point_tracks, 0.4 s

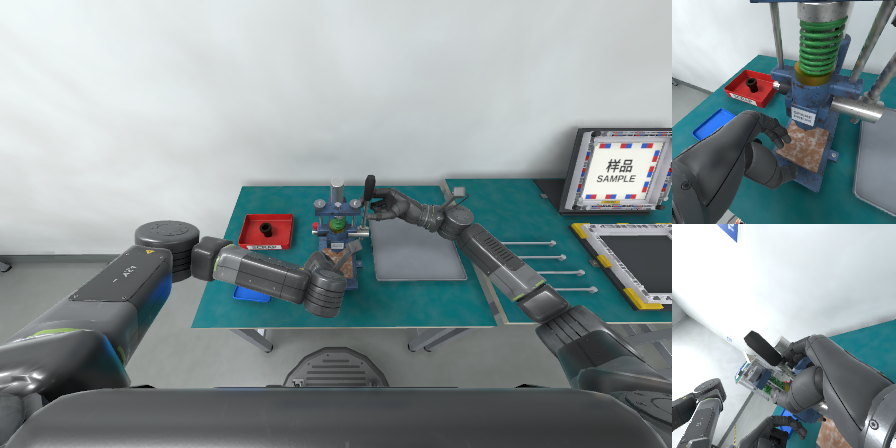R 80 -39 570, -94 27 -21, -34 -77 54, 32, tips 15 23 124, 24 70 125, 6 70 125, -10 40 66, -21 39 59. L -6 127 640, 40 32 86, 70 49 -52, 32, tips 15 -23 124, 24 -70 125, 7 -70 125, -10 -40 66, -21 -39 59. Base. Head 0 52. Camera 1444, 0 -61 -79
0: (407.5, 196.1, 0.596)
1: (370.9, 215.3, 0.556)
2: (362.3, 200.5, 0.584)
3: (0.015, 0.023, 0.124)
4: (0.024, 0.070, 0.125)
5: (0.006, 0.070, 0.125)
6: (-0.010, 0.040, 0.066)
7: (-0.021, 0.039, 0.059)
10: (312.4, 259.8, 0.537)
11: (339.5, 272.9, 0.626)
12: (326.8, 262.1, 0.653)
13: (0.015, -0.023, 0.124)
14: (0.024, -0.070, 0.125)
15: (0.007, -0.070, 0.125)
16: (-0.010, -0.040, 0.066)
17: (-0.021, -0.039, 0.059)
base: (0.000, 0.000, 0.000)
head: (-0.001, 0.908)

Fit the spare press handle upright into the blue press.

0: (409.6, 195.6, 0.597)
1: (373.1, 214.7, 0.558)
2: (364.5, 200.0, 0.586)
10: (312.5, 259.7, 0.537)
11: (339.5, 272.9, 0.626)
12: (326.8, 262.1, 0.653)
13: (0.015, -0.023, 0.125)
16: (-0.010, -0.040, 0.065)
